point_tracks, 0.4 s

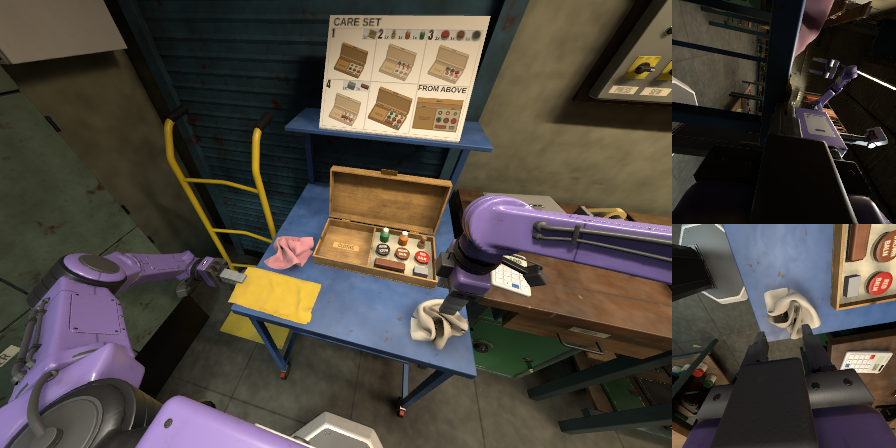R 230 149 465, 0 72 69, 25 -67 70, 50. L -286 168 679, 97 18 -19, 0 -72 -69, 2. Base. Camera 1412, 0 -72 -69
0: (469.7, 259.8, 0.382)
1: (447.4, 310.6, 0.441)
2: (444.3, 280.5, 0.490)
10: (206.7, 270.0, 0.701)
11: (239.6, 276.5, 0.671)
12: (241.8, 280.6, 0.686)
base: (0.000, 0.000, 0.000)

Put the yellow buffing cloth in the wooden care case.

0: (469.9, 259.9, 0.382)
1: (447.6, 310.7, 0.441)
2: (444.5, 280.6, 0.489)
10: (205.6, 267.2, 0.689)
11: (240.0, 275.4, 0.665)
12: (241.6, 279.0, 0.679)
